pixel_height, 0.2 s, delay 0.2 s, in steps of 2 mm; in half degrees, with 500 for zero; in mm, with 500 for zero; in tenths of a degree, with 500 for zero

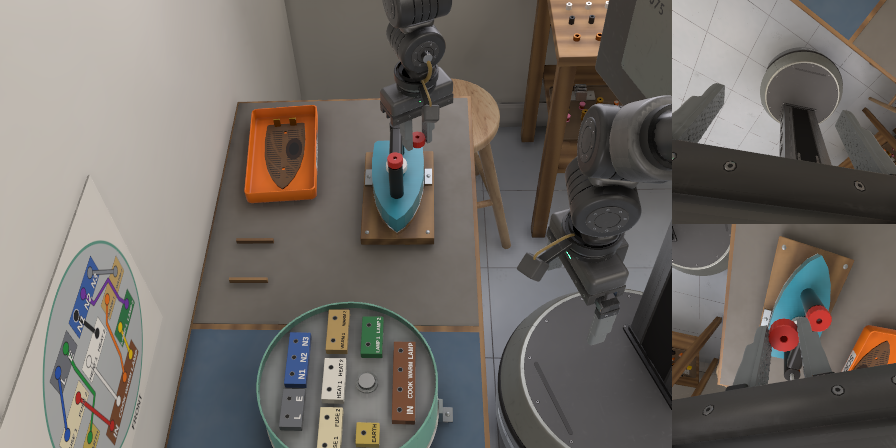R 46 966 945, 0 100 -1, -91 -1 -42, 26. L 226 878 553, 0 100 0, -27 0 96, 110. Base. Camera 1930, -8 78 62, 100 10 0

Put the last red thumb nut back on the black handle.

R399100489501416501485 L574296526500500500500 B500500500
